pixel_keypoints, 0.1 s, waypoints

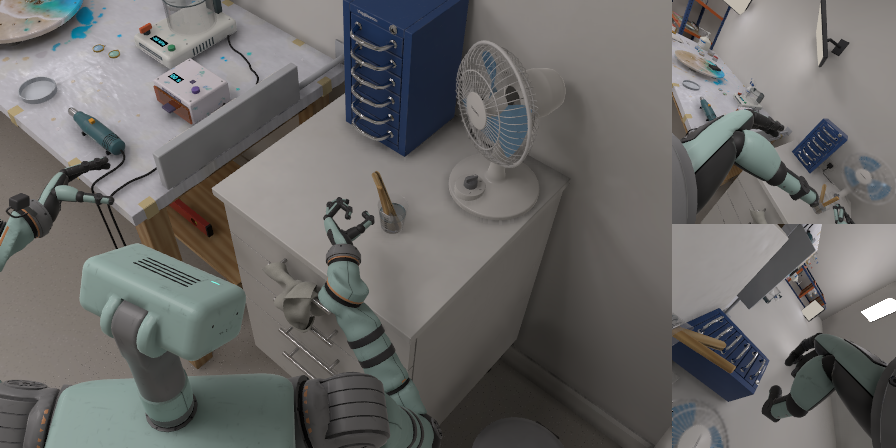R 43 -38 1412, 61 -69 40, -79 -50 35, 21, tips 14 16 90, 14 63 91, 5 37 62. L -389 -72 1212, 95 -15 28, 30 68 -67, 81, tips 13 10 103, 18 -89 104, 3 -89 105. Camera 2151, -3 -64 -76

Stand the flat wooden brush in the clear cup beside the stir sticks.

done
